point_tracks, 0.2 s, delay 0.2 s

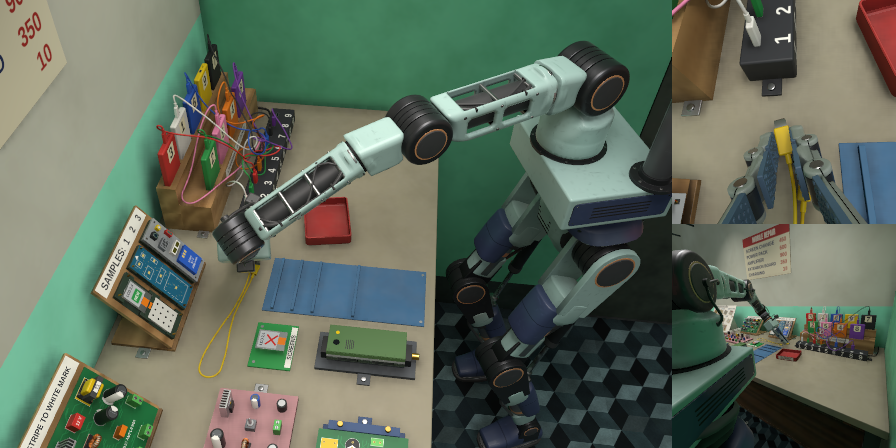R -180 55 1375, -6 11 99, 100 -7 7, 15. Base. Camera 1044, 0 -71 -71
0: (244.6, 245.1, 1.256)
1: (240.4, 250.1, 1.374)
2: (257.1, 248.9, 1.377)
base: (0.000, 0.000, 0.000)

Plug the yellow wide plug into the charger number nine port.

0: (243.3, 236.5, 1.240)
1: (242.7, 242.1, 1.358)
2: (252.6, 241.4, 1.359)
